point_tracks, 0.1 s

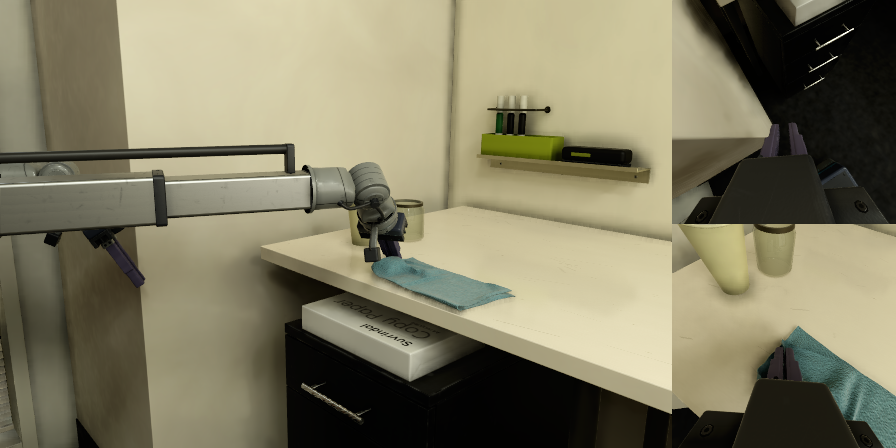R 114 66 1126, 26 54 80, 93 8 -36, 2. L -389 108 1127, 49 81 31, 25 21 -94, 13. Camera 1068, 0 -98 -22
0: (381.1, 223.9, 1.030)
1: (387.8, 256.3, 1.130)
2: (398.7, 257.4, 1.122)
10: (99.0, 228.2, 1.089)
11: (136.1, 280.4, 1.111)
12: (137.3, 275.3, 1.143)

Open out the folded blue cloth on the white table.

0: (379.2, 221.3, 1.026)
1: (387.8, 250.8, 1.129)
2: (399.4, 252.0, 1.120)
10: (99.0, 228.1, 1.089)
11: (136.1, 280.3, 1.111)
12: (137.3, 275.2, 1.143)
